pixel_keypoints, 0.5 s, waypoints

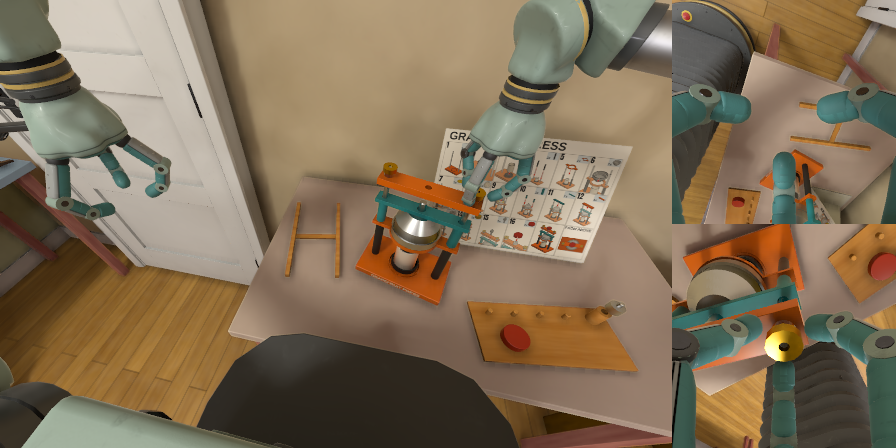R 247 -57 465, 0 68 73, 26 70 -66, 36, tips 0 -26 146, 22 13 146, -22 13 147. L -302 -39 392, 0 68 74, -63 -57 53, 50, tips 0 33 133, 28 -16 134, -28 -16 134. Base. Camera 600, 0 -68 -73

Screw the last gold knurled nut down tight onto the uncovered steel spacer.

R672352498625449460654449539i500500500m500500500 L236341500290440503301479497t500500500i500500500m500500500 B500500500
